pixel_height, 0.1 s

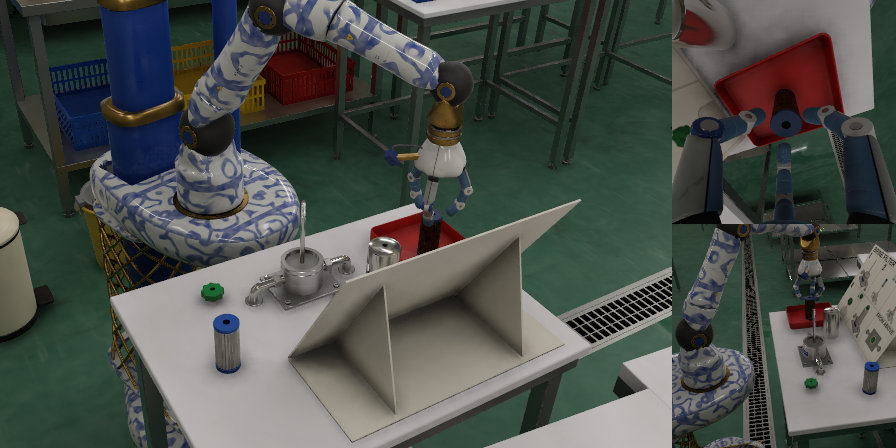R 213 782 1203, 0 100 0, 36 0 93, 50, tips 0 -32 146, 29 17 146, -28 17 146. Camera 887, 2 56 83, 100 -4 0

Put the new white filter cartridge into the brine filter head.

R429201133500500500504t500498500i502500500m498501501
